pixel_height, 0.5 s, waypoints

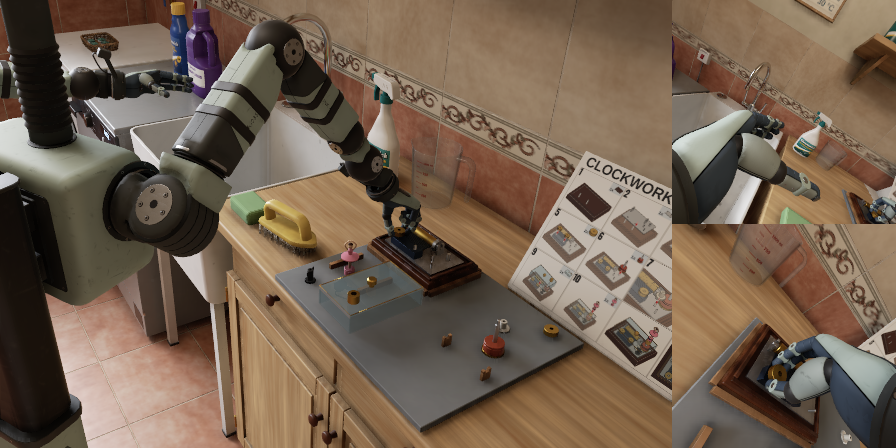R 149 689 1147, -1 100 0, 91 0 42, 17, tips 12 25 104, 20 54 106, 5 56 105, -9 36 47. L -342 491 1415, 93 15 -33, -33 -1 -94, 81, tips 13 10 103, 18 -89 104, 3 -89 105, -11 -90 102. Base. Camera 761, 2 51 86, 100 -3 0

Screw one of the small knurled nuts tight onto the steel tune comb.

R397229072499620500485t504514496i498491497m500493497r500501500 L176087271500500500500 B500500500
